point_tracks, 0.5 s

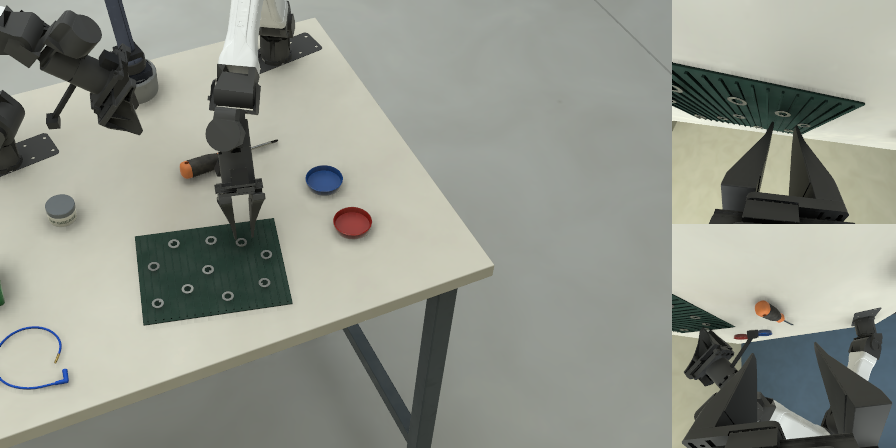R -365 -193 1900, 77 33 55, -22 -66 71, 75. L -162 14 1839, 12 99 7, 98 -13 15, 26. Camera 1398, 2 -68 -74
0: (72.9, 89.9, 1.834)
1: (135.4, 132.2, 1.866)
2: (130.8, 101.1, 1.934)
10: (233.7, 162.9, 1.830)
11: (255.4, 229.4, 1.842)
12: (229.2, 232.8, 1.835)

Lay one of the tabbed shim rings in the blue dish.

10: (230.8, 165.8, 1.835)
11: (252.5, 232.1, 1.847)
12: (226.3, 235.5, 1.840)
